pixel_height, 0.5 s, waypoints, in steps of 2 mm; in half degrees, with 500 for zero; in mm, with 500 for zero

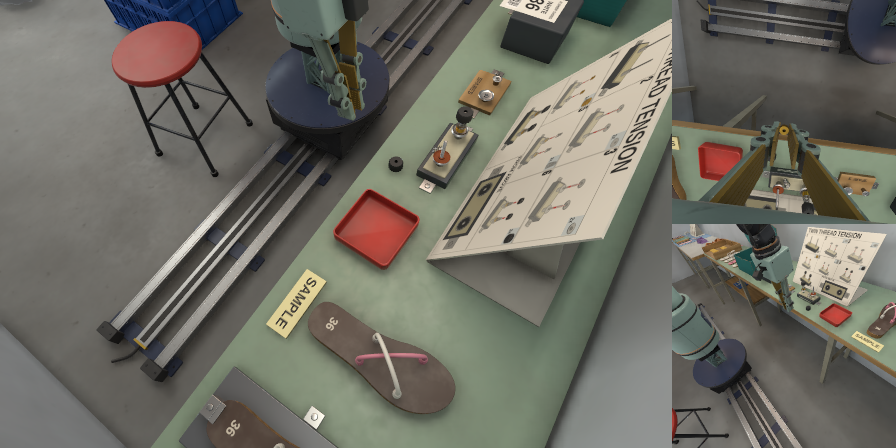R -14 535 525, 13 99 -11, 57 1 82, 17. Camera 1381, -6 89 46, 100 7 0

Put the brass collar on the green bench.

R410115418501500499491
